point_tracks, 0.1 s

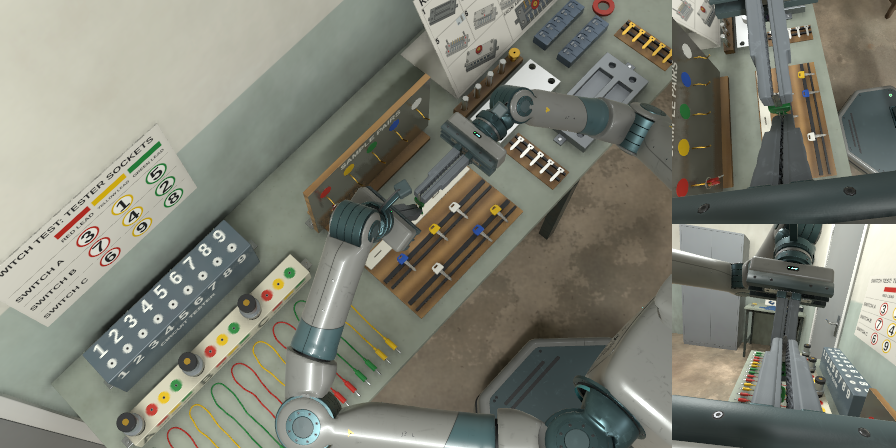R 167 -58 1566, -70 69 -19, -71 -64 30, 6. L 151 -23 1601, 46 -9 88, 71 64 -30, 1. Base. Camera 1813, -8 -34 -94
0: (464.6, 150.2, 1.589)
1: (427.5, 196.7, 1.562)
2: (417.4, 188.2, 1.570)
10: (387.3, 216.7, 1.495)
11: (416.2, 214.8, 1.598)
12: (408.3, 208.0, 1.604)
base: (0.000, 0.000, 0.000)

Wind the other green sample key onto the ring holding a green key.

0: (464.6, 150.2, 1.589)
1: (426.4, 195.7, 1.563)
2: (418.6, 189.1, 1.569)
10: (376.6, 234.2, 1.521)
11: (415.9, 215.5, 1.603)
12: (408.4, 209.0, 1.609)
